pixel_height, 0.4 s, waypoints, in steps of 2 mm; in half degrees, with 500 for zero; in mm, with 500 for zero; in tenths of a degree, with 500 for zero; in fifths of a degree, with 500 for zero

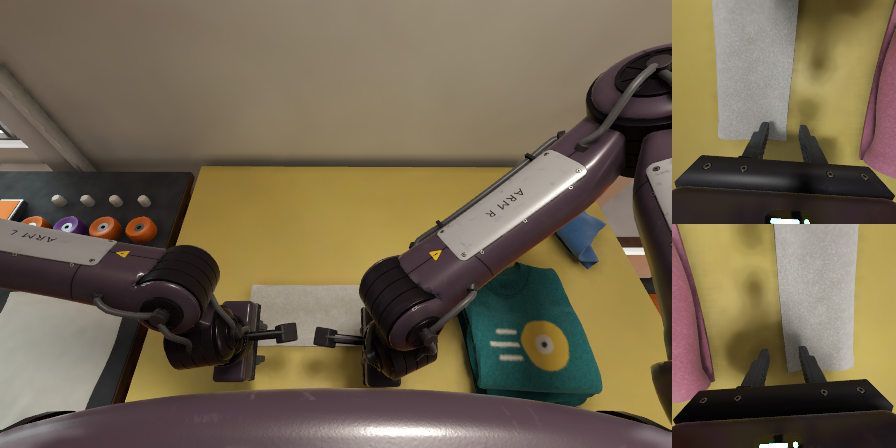R 56 596 137, -10 97 20, 0 -20 98, 42. L -138 596 143, 10 97 20, 0 20 -98, 42. Base. Head 0 56. Camera 1417, 0 83 56, 100 0 0

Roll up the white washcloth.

R367333425491500500518 L256331424491500500518 B500500500
